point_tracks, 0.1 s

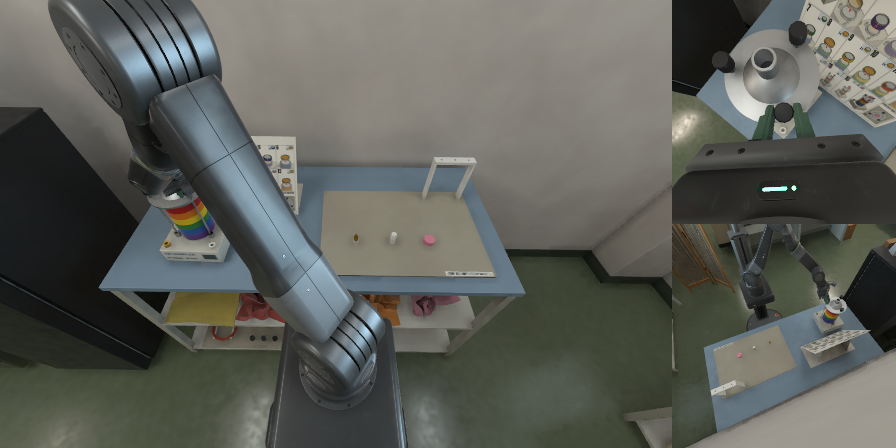R -431 -96 781, -36 25 90, 75 -50 44, 26. Base. Head 1 49. Camera 1571, 0 -65 -76
0: (179.1, 172.2, 0.673)
1: (177.5, 193.2, 0.771)
2: (193.4, 186.0, 0.791)
base: (0.000, 0.000, 0.000)
head: (0.018, 0.859)

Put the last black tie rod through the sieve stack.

0: (178.8, 172.0, 0.673)
1: (175.2, 194.1, 0.768)
2: (195.6, 184.9, 0.794)
head: (0.016, 0.859)
